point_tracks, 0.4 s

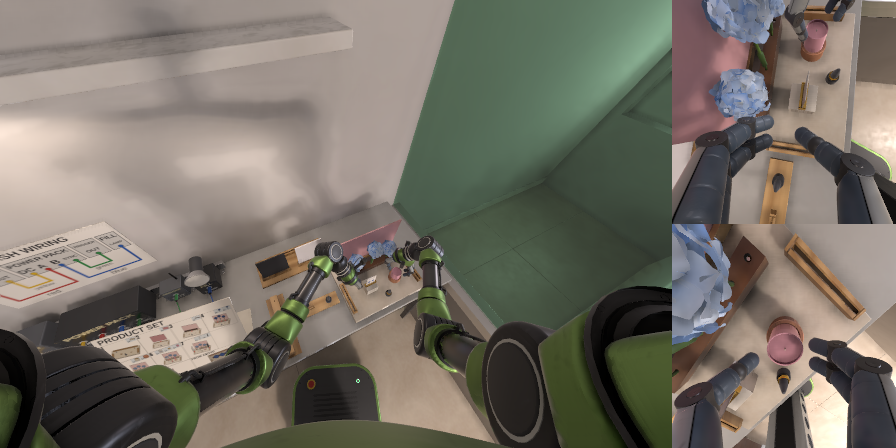R 279 207 1016, 0 60 80, 94 26 -20, 54, tips 0 -36 145, 12 35 146, -12 35 147. L 82 215 924, 32 29 90, 47 77 -42, 23, tips 0 21 146, 12 -19 146, -12 -19 146. Base. Camera 1830, 0 -60 -80
0: (402.8, 255.8, 0.920)
1: (388.5, 266.2, 1.023)
2: (404.8, 271.1, 1.008)
3: (0.000, -0.036, 0.145)
4: (0.012, 0.035, 0.146)
5: (-0.012, 0.035, 0.147)
10: (346.7, 272.4, 0.816)
11: (357.5, 279.6, 0.915)
12: (352.2, 270.6, 0.933)
13: (0.000, 0.021, 0.146)
14: (0.012, -0.019, 0.146)
15: (-0.012, -0.019, 0.146)
base: (0.000, 0.000, 0.000)

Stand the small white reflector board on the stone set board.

0: (407.5, 253.5, 0.827)
1: (390.6, 262.8, 0.935)
2: (408.5, 267.2, 0.925)
3: (0.000, -0.035, 0.145)
10: (327.3, 273.3, 0.809)
11: (340.5, 279.8, 0.909)
12: (335.4, 270.7, 0.927)
14: (0.012, -0.020, 0.146)
